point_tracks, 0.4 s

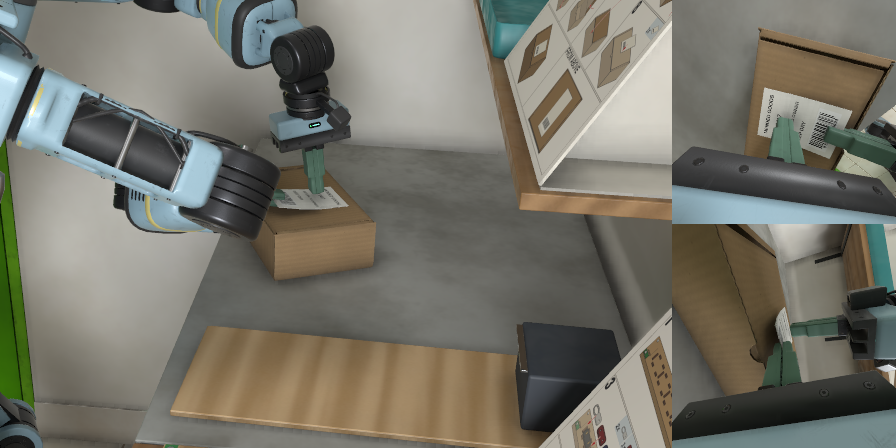R -92 -40 1475, 90 7 43, 23 -91 -35, 0. L -31 -61 1496, 8 88 47, -93 24 -28, 0. Base. Camera 694, 4 -90 -43
0: (197.9, 190.2, 1.423)
1: (272.7, 202.7, 1.479)
2: (275.5, 190.4, 1.472)
10: (307.3, 110.2, 1.440)
11: (308.8, 184.7, 1.493)
12: (321.1, 181.7, 1.499)
base: (0.000, 0.000, 0.000)

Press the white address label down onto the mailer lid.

0: (197.8, 190.3, 1.423)
1: (272.3, 203.9, 1.479)
2: (275.7, 189.6, 1.471)
10: (305.5, 121.9, 1.447)
11: (307.1, 195.6, 1.501)
12: (319.5, 192.6, 1.506)
